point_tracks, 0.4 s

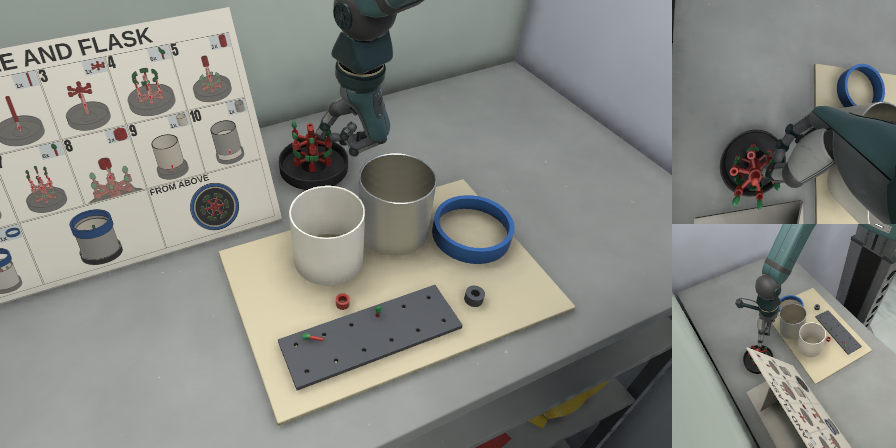R -2 -123 827, -60 37 71, 73 60 31, 3, tips 21 21 125, 20 39 114, 6 40 64. Base. Camera 573, -1 -70 -72
0: (386.3, 102.2, 0.742)
1: (328.5, 138.3, 0.823)
2: (339.5, 148.1, 0.831)
3: (0.021, 0.021, 0.125)
4: (0.020, 0.039, 0.114)
5: (0.006, 0.040, 0.064)
base: (0.000, 0.000, 0.000)

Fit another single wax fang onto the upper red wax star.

0: (376.8, 112.6, 0.726)
1: (324.9, 140.9, 0.820)
2: (333.8, 151.4, 0.824)
3: (0.021, 0.023, 0.125)
4: (0.020, 0.038, 0.114)
base: (0.000, 0.000, 0.001)
